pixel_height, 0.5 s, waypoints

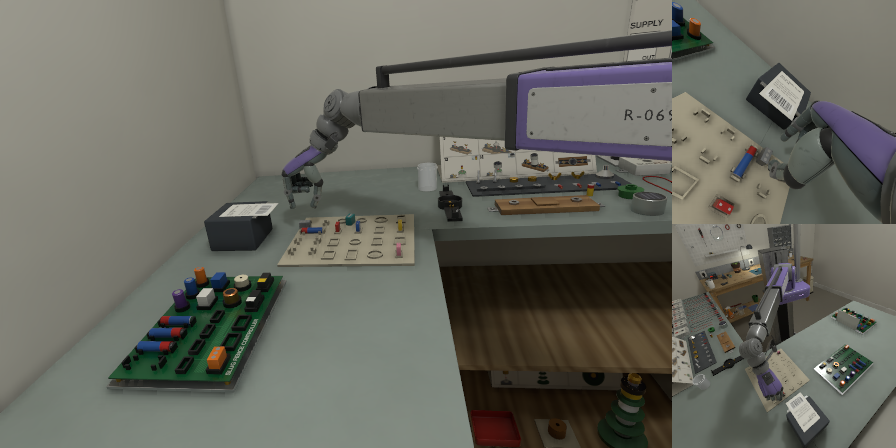R -108 304 893, 0 100 -1, -99 0 15, 16, tips 15 23 122, 15 72 123, 7 37 87, -8 31 78, -18 32 70. Base. Camera 376, -4 38 93, 99 10 0

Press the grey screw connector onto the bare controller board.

R303208056501500500499t500500500i500500500m500500500r500500499l501501500 B500500500
